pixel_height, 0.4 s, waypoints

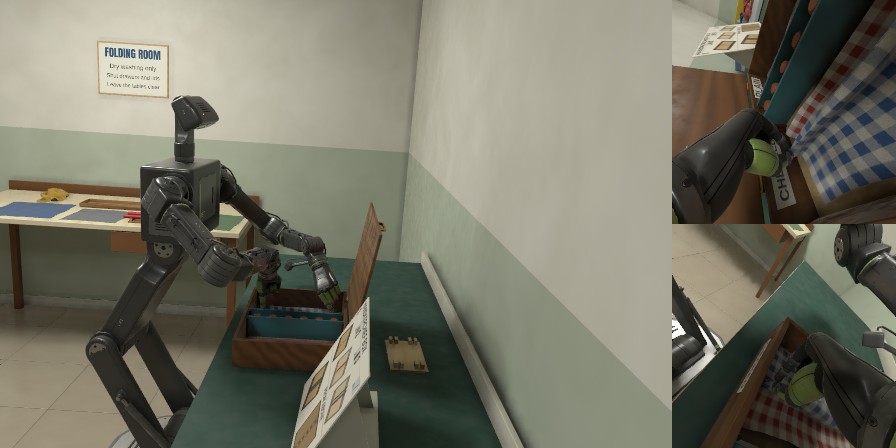R -196 717 1829, 1 100 0, -2 0 100, 0, tips 15 29 124, 18 43 123, 6 45 63, -10 43 56, -22 42 51. L 32 717 1826, 46 89 1, -2 0 100, 0, tips 16 -41 123, 16 -56 124, 6 -45 62, -10 -43 56, -22 -42 51. Base. Camera 777, 1 23 97, 100 -6 0

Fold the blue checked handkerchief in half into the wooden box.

R261310046501500500500t501513496i501492497m500500500r499499501l500500500 L330314046500500500500t501493497i501507498m500501501r499500500l501501501 B500501500
